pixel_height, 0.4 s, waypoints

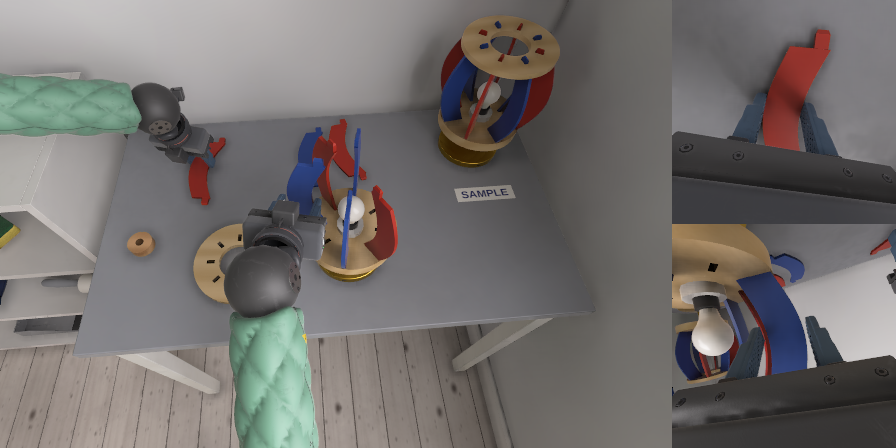R -60 526 345, 12 50 86, -99 0 14, 49. L -311 682 569, 6 97 25, 98 0 -20, 41. Base. Camera 697, 0 86 51, 100 0 0

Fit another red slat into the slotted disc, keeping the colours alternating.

R291221205494487500500 L195149093500472474493 B500500500
